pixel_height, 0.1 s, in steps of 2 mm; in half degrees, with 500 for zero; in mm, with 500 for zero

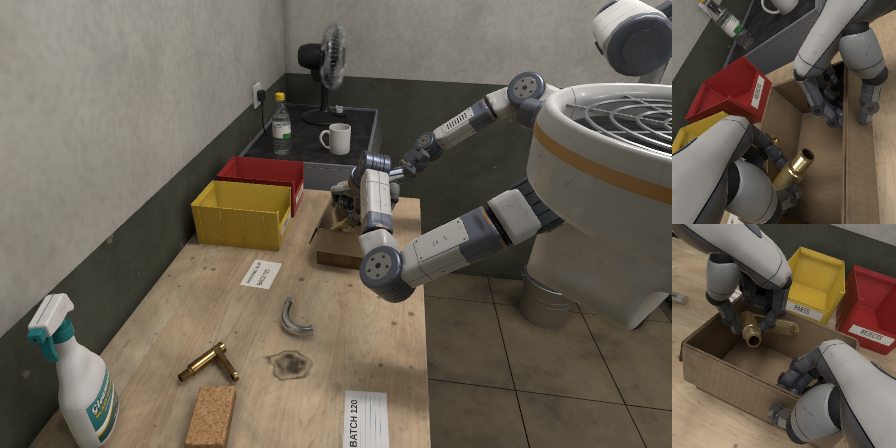R 132 593 1001, -9 92 -37, -99 -3 17, 7, tips 16 37 123, 21 59 125, 4 59 125, -13 58 122, -27 57 109. L 51 569 940, -7 100 0, 37 2 -93, 7, tips 15 -32 123, 16 -63 124, 6 -45 63, -10 -42 56, -22 -42 51. Camera 1587, 1 53 85, 100 -2 0

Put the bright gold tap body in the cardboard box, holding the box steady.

R379215497500500500493t499514495i500491497m500497499r500498499l500500500 L350230493500500500493t506463481i507537480m500500500r500500500l501501500
